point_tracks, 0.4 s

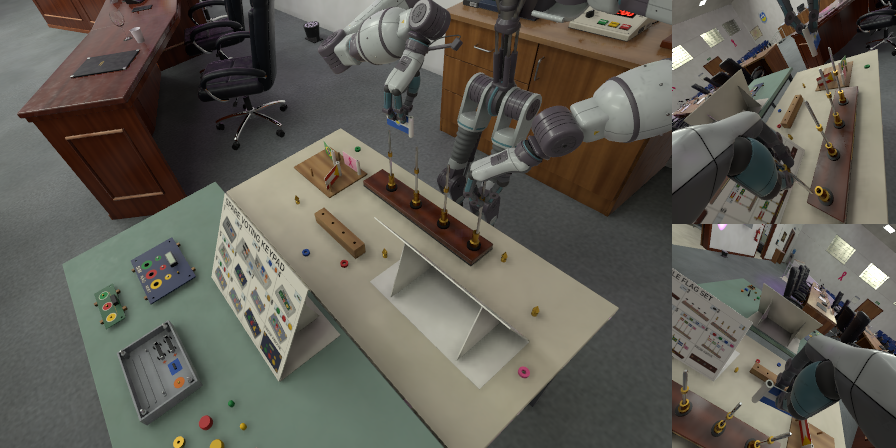R 194 -318 1132, 12 67 73, -79 51 -34, 0, tips 21 50 153, 34 67 155, 9 69 154. L 395 -69 1036, 14 66 73, 98 1 -20, 3, tips 22 -46 153, 34 -71 155, 9 -68 154. Base. Camera 1017, -14 -67 -73
0: (401.7, 74.6, 1.045)
1: (403.9, 112.4, 1.136)
2: (398.9, 115.2, 1.129)
3: (0.021, 0.050, 0.153)
4: (0.034, 0.067, 0.155)
5: (0.009, 0.069, 0.154)
10: (490.1, 162.0, 0.947)
11: (487.6, 197.1, 1.033)
12: (478.6, 197.1, 1.038)
13: (0.022, -0.046, 0.153)
14: (0.034, -0.071, 0.155)
15: (0.009, -0.068, 0.154)
base: (0.000, 0.000, 0.000)

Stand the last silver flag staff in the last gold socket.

0: (406.4, 75.6, 1.045)
1: (408.8, 113.2, 1.136)
2: (403.7, 116.1, 1.130)
3: (0.022, 0.061, 0.149)
4: (0.033, 0.061, 0.153)
5: (0.009, 0.064, 0.151)
10: (490.3, 162.0, 0.947)
11: (487.2, 197.1, 1.033)
12: (479.3, 197.1, 1.037)
13: (0.023, -0.054, 0.151)
14: (0.032, -0.064, 0.153)
15: (0.009, -0.066, 0.154)
